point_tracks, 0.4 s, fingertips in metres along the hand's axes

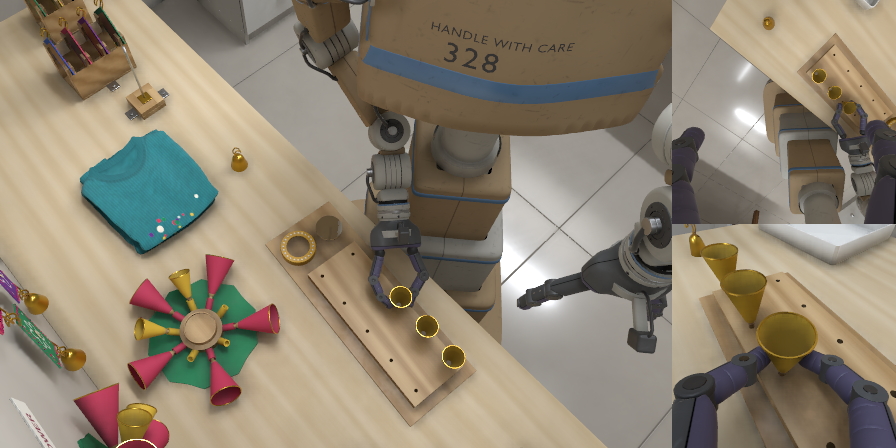R 116 139 1133, 7 100 6, -100 7 -6, 20, tips 0 -18 146, 0 19 147. L 303 100 740, -2 43 90, -100 -9 2, 126, tips 0 75 146, 0 -74 147. Base. Camera 1130, 2 -43 -90
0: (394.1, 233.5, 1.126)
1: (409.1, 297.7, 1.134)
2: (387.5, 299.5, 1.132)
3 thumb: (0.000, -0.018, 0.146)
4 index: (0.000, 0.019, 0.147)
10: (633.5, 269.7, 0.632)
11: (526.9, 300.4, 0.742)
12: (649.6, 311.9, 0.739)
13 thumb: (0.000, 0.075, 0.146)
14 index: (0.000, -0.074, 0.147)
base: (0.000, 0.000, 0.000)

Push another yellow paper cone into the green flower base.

0: (394.4, 232.6, 1.124)
1: (404.3, 297.4, 1.132)
2: (392.9, 298.4, 1.130)
3 thumb: (0.000, -0.013, 0.145)
4 index: (0.000, 0.011, 0.144)
